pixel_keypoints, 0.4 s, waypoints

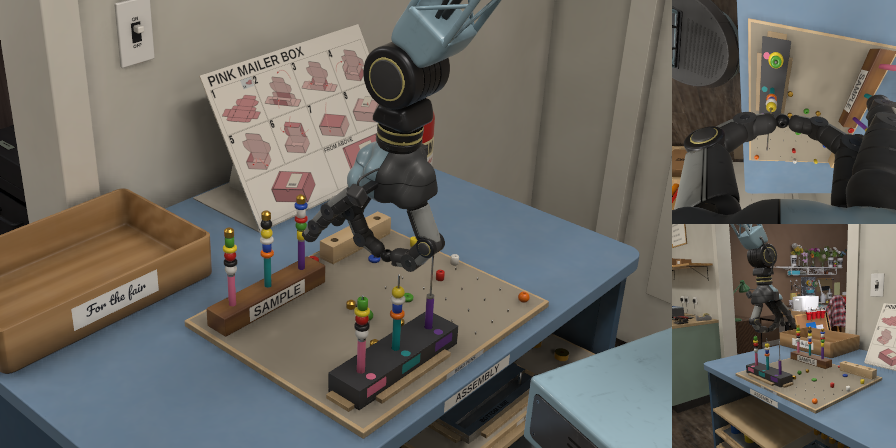R 69 45 1405, -7 85 52, -78 -37 51, 14, tips 0 -22 157, 30 111 167, 0 16 160, -30 111 167. Camera 919, 1 -87 -49

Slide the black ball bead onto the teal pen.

R568449503566564505555555500t500502500i500500500m500497499r500500500
